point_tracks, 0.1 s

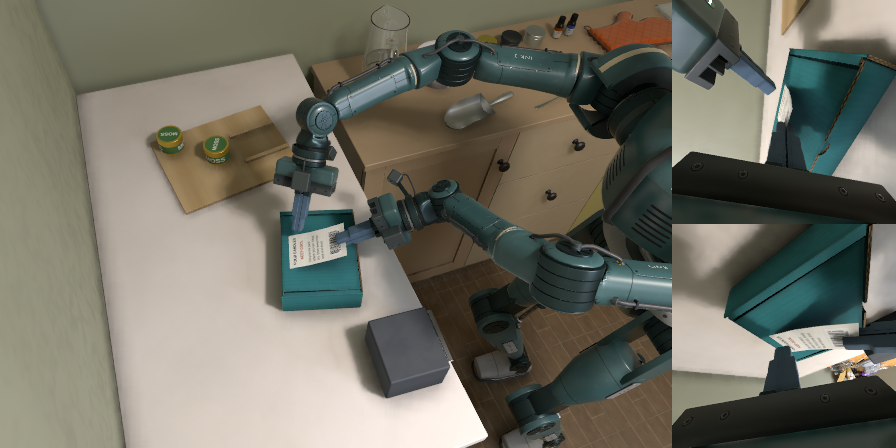R -73 0 1069, -18 93 31, 96 23 -13, 0. L 13 29 1060, -92 35 19, 36 54 76, 0. Base. Camera 961, 4 -59 -80
0: (307.4, 162.8, 1.031)
1: (292.2, 221.7, 1.070)
2: (302.0, 224.1, 1.067)
10: (400.8, 216.3, 1.037)
11: (343.6, 240.9, 1.067)
12: (339.9, 235.4, 1.052)
base: (0.000, 0.000, 0.000)

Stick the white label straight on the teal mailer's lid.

0: (308.1, 174.1, 1.027)
1: (292.5, 232.8, 1.065)
2: (302.7, 235.3, 1.063)
10: (402.0, 219.6, 1.048)
11: (345.3, 243.8, 1.078)
12: (341.7, 238.5, 1.063)
